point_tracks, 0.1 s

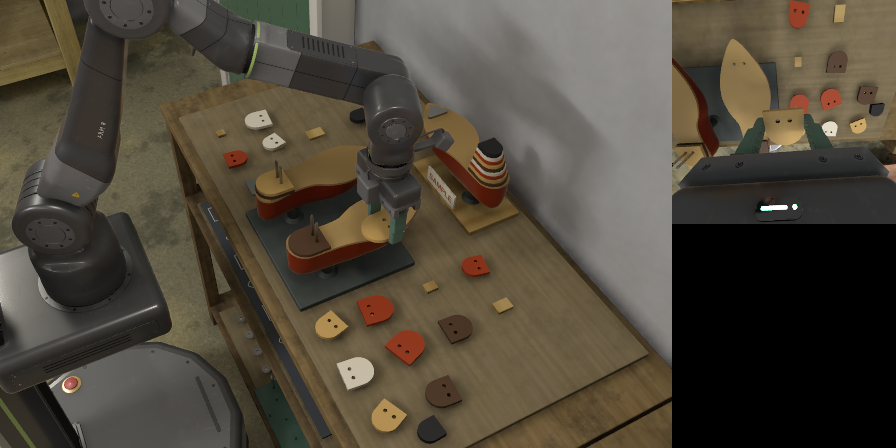R 77 -3 1164, 0 65 76, 48 66 -57, 55. Base. Camera 1919, 0 -66 -76
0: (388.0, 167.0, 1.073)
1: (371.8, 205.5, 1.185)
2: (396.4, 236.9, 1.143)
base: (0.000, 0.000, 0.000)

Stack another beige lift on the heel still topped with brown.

0: (345.3, 153.1, 1.067)
1: (335.0, 195.3, 1.176)
2: (354.2, 221.9, 1.139)
